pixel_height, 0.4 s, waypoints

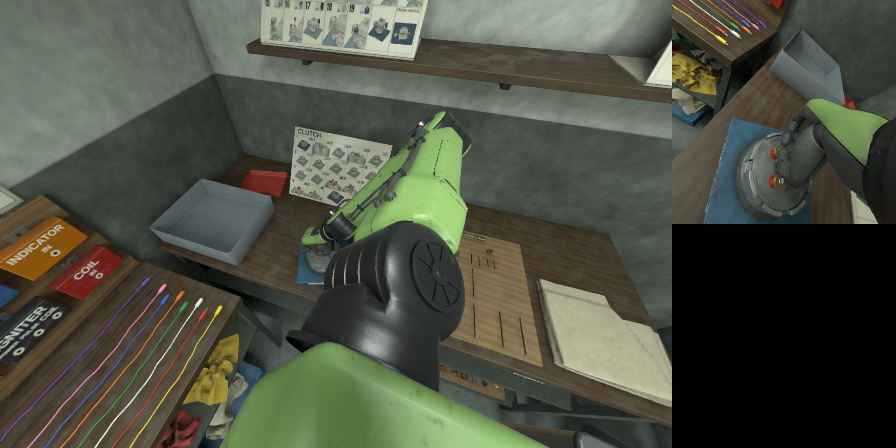R -65 671 397, 9 100 3, -92 8 38, 0, tips 18 35 106, 20 55 108, 7 44 68, -10 41 60. Base. Head -66 52. Camera 767, 0 79 61, 100 0 0

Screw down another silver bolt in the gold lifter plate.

R317252095498529507500t500508496i500492495m500500496r500501497 B500500500
